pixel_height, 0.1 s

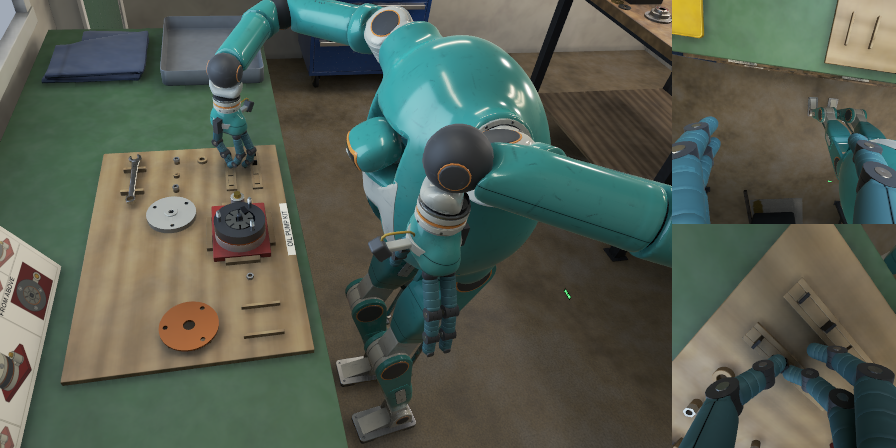R -195 787 1015, -1 100 0, 87 0 -49, 8, tips 0 -7 146, 12 31 147, -12 6 145. L 149 557 439, -1 100 -1, -28 0 96, 126, tips 0 75 145, 12 -74 147, -12 -74 147. Base. Camera 822, 5 69 72, 100 -7 0

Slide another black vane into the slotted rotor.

R231159033500500499492t500504499i500500500m500490494 L415297265 B500500500
